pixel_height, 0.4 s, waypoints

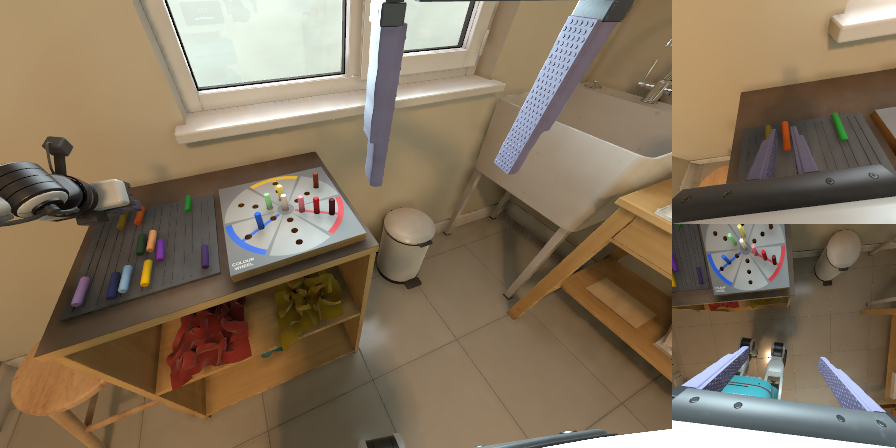R 105 128 210, 0 100 0, 99 0 15, 128. L -500 393 446, -27 70 66, 93 1 37, 24. Base. Camera 452, 0 71 70, 100 0 0

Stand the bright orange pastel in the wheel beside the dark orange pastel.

R444162324 L133215034500503499500 B500500500
